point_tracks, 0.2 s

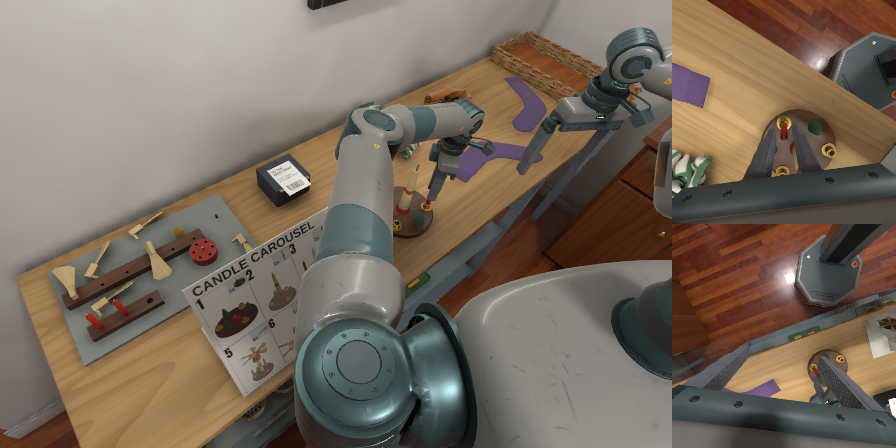R 479 -130 844, -9 59 80, -98 9 -17, 128. L 277 -94 1085, -8 59 80, -20 78 -59, 30. Base. Camera 885, 9 -59 -80
0: (582.2, 121.3, 0.748)
1: (578.2, 162.6, 0.857)
2: (519.8, 166.9, 0.832)
10: (444.5, 159.9, 0.989)
11: (431.1, 196.6, 1.071)
12: (432.0, 184.1, 1.100)
base: (0.000, 0.000, 0.000)

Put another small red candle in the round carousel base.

0: (582.2, 121.4, 0.748)
1: (578.4, 162.5, 0.857)
2: (519.8, 167.0, 0.832)
10: (445.9, 157.5, 0.981)
11: (432.1, 194.7, 1.063)
12: (433.0, 182.1, 1.092)
